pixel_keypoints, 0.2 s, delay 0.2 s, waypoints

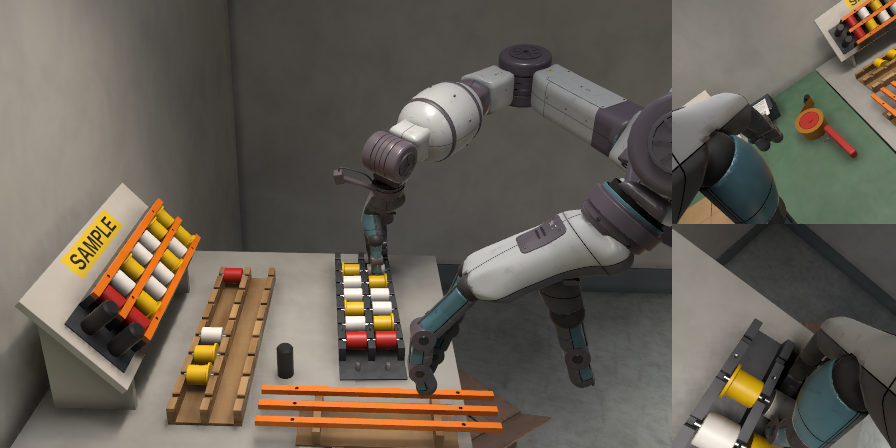R 83 89 1446, 1 100 3, 0 -3 100, 16, tips 21 32 154, 23 81 155, 9 55 79. L 155 134 641, 0 91 42, 100 2 -4, 119, tips 22 14 152, 30 -130 154, 6 -130 154. Base. Camera 726, 0 -91 -42

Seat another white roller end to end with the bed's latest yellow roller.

R538477500539564498538561502t500496500i499504500m500500501 L680542501740717501591710501 B500500500
